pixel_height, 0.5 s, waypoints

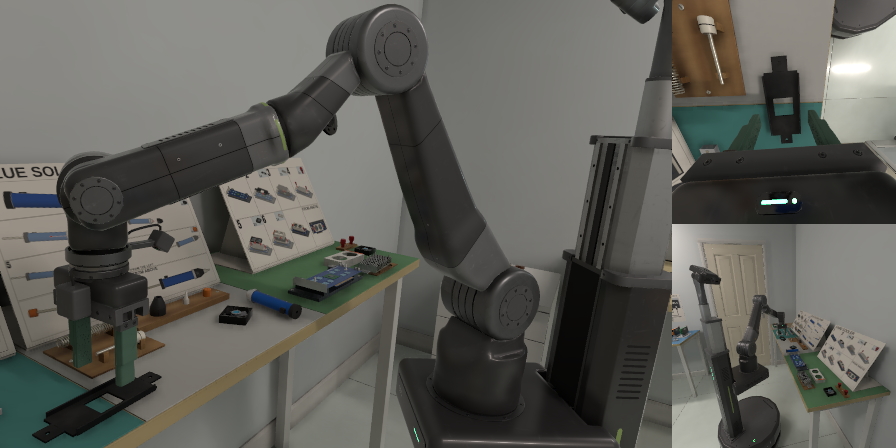R -267 306 523, 0 100 0, 89 0 -45, 68. Base. Camera 360, 2 20 98, 100 -8 0

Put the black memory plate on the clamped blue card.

R103393015499500500500 B500500500
